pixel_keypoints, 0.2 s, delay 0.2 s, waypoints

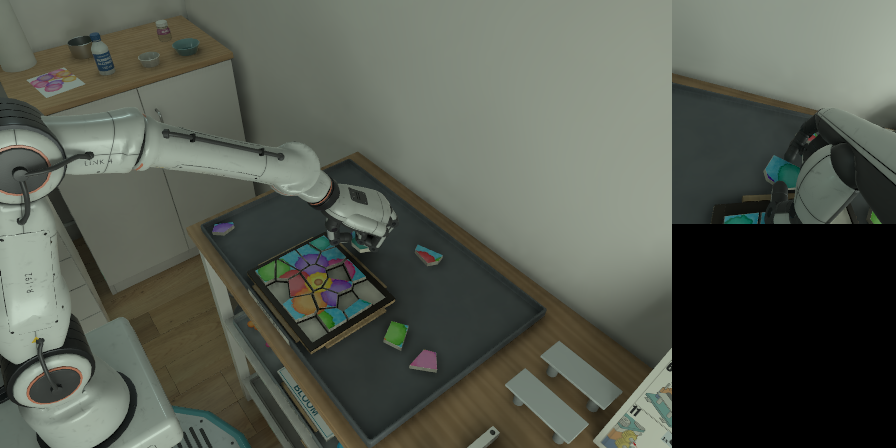R 54 37 1088, 1 64 77, 99 -13 10, 21, tips 25 38 154, 24 96 156, 9 64 89, -14 61 79, -31 59 72. Base. Camera 807, -3 -74 -68

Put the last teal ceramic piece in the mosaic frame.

R532504447521562450533556453t500506498i501495498m500499500r500500500l501500500 B500499500
